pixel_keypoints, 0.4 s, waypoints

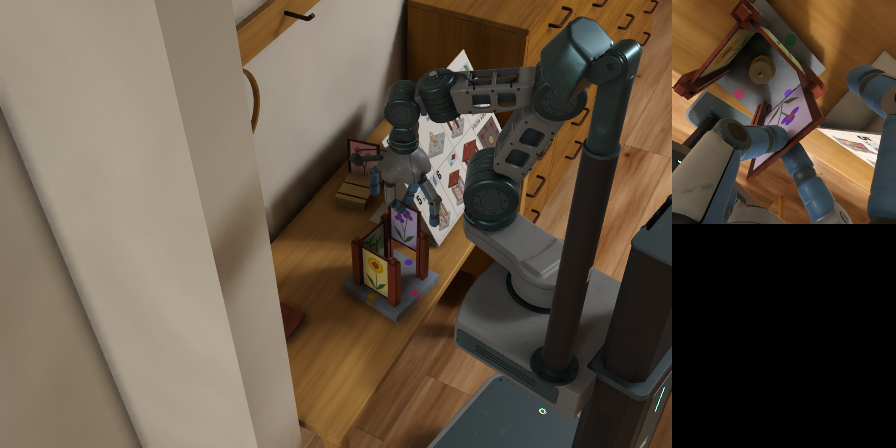R 144 -43 1762, 6 71 70, 65 -55 52, 0, tips 0 -9 157, 79 0 157, 0 9 157, -79 0 157. Base. Camera 2224, -6 -71 -70

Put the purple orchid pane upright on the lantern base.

R566431521563497520569490520t500508496i500500500m500485491r499500500 B500500500
